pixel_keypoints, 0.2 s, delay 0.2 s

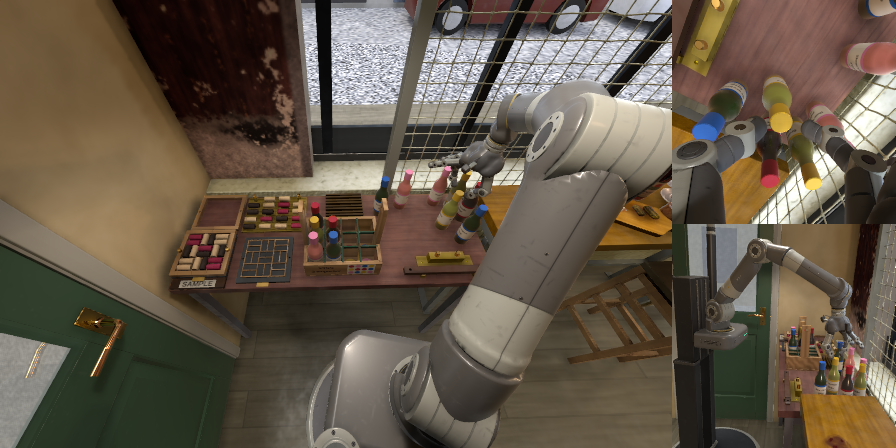R 426 -122 829, -6 53 85, -53 -74 42, 37, tips 0 -31 176, 30 125 157, 0 29 178, -30 124 157. Base. Camera 1664, 0 -60 -80

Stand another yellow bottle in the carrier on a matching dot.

R640414524626458526617446518t500508500i500500500m500493500r500500500 B500500500
